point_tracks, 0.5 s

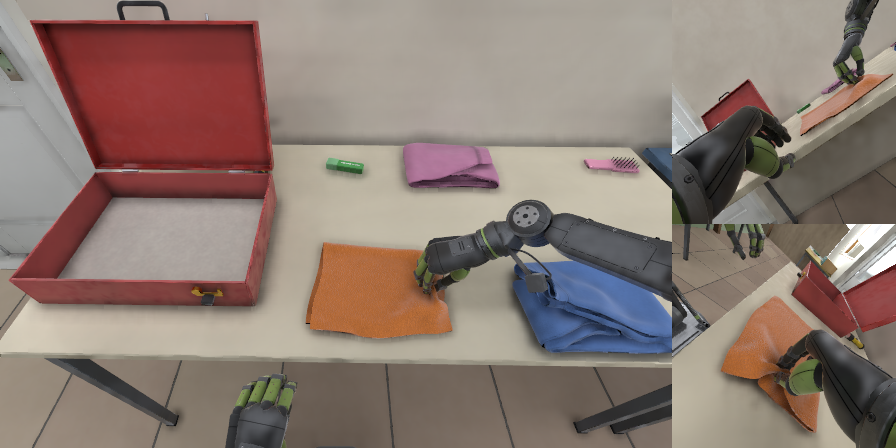R 196 128 665, -14 66 74, -99 -11 -10, 2, tips 16 39 125, 21 56 127, 7 55 126, -13 52 123, -29 53 110. L -77 276 517, 13 -6 99, -11 99 8, 18, tips 15 -31 124, 21 -63 125, 4 -63 125, -13 -64 122, -28 -66 109. Base. Head 0 48. Camera 612, 0 -67 -74
0: (455.1, 250.5, 0.577)
1: (435.9, 286.2, 0.666)
2: (425.6, 285.2, 0.664)
3: (0.016, 0.039, 0.125)
4: (0.021, 0.056, 0.127)
5: (0.007, 0.055, 0.126)
6: (-0.013, 0.052, 0.123)
7: (-0.029, 0.053, 0.110)
10: (258.7, 454.9, 0.398)
11: (285.0, 408.2, 0.518)
12: (287.4, 385.7, 0.515)
13: (0.015, -0.031, 0.124)
14: (0.021, -0.063, 0.125)
15: (0.004, -0.063, 0.125)
16: (-0.013, -0.064, 0.122)
17: (-0.028, -0.066, 0.109)
base: (0.000, 0.000, 0.000)
head: (0.001, 0.837)

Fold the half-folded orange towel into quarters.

0: (451.6, 250.3, 0.578)
1: (446.9, 287.2, 0.670)
2: (411.1, 284.1, 0.664)
3: (0.015, 0.012, 0.124)
4: (0.021, 0.082, 0.125)
5: (0.004, 0.082, 0.125)
6: (-0.012, 0.082, 0.122)
7: (-0.028, 0.083, 0.109)
10: (258.5, 454.9, 0.398)
11: (285.0, 408.3, 0.518)
12: (287.4, 385.6, 0.515)
13: (0.015, -0.030, 0.124)
